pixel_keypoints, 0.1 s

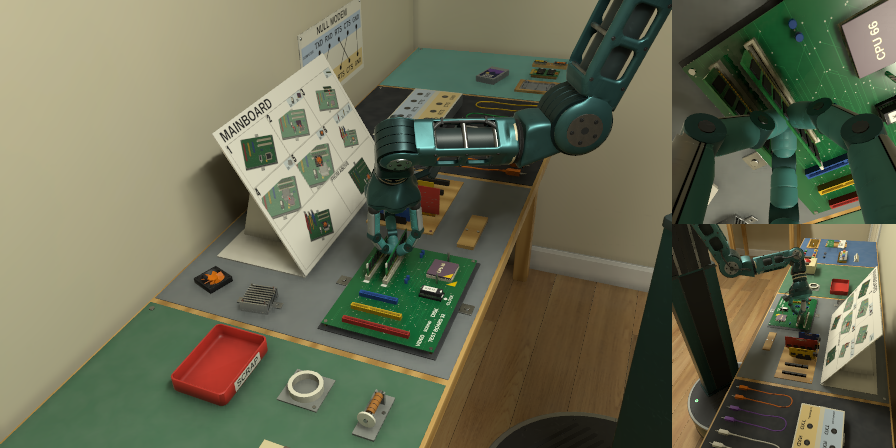R 102 40 1166, 7 85 53, 8 52 -85, 0, tips 0 -5 149, 9 5 152, -6 3 150. Base. Camera 723, -7 -84 -54

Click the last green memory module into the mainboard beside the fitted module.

R554444508553520523559552482t500532471i456474445m540477450 B500500500
